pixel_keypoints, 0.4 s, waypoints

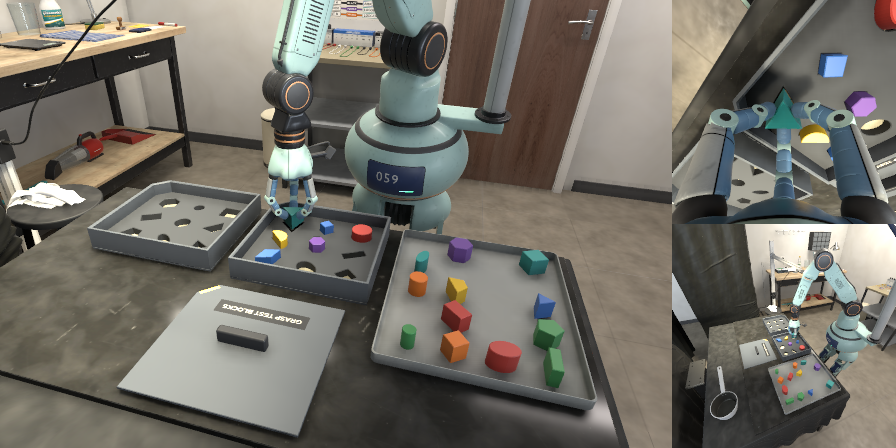R -92 -28 950, -1 86 51, -1 51 -86, 21, tips 0 -19 146, 16 9 146, -16 9 146. Base. Camera 1280, 3 -86 -51

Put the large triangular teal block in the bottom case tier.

R453407504456480498455490510t500508497i490494495m510494495 B500500500
